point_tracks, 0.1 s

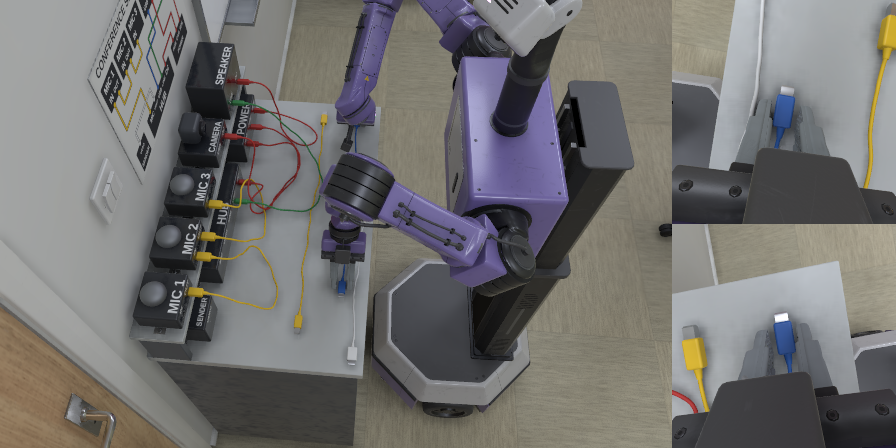R 56 -275 1613, 6 1 100, 100 8 -6, 25. L 14 132 1375, -4 87 50, -100 -7 5, 25. Base. Camera 1271, -1 -51 -86
0: (354.9, 111.2, 1.493)
1: (347.7, 119.3, 1.614)
2: (364.3, 120.4, 1.612)
10: (343.3, 235.6, 1.316)
11: (331.3, 280.1, 1.377)
12: (350.9, 281.5, 1.374)
base: (0.000, 0.000, 0.000)

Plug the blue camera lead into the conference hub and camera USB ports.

0: (354.9, 111.2, 1.495)
1: (352.2, 119.6, 1.615)
2: (359.7, 120.1, 1.614)
10: (343.3, 236.5, 1.317)
11: (336.7, 281.2, 1.377)
12: (345.4, 281.9, 1.376)
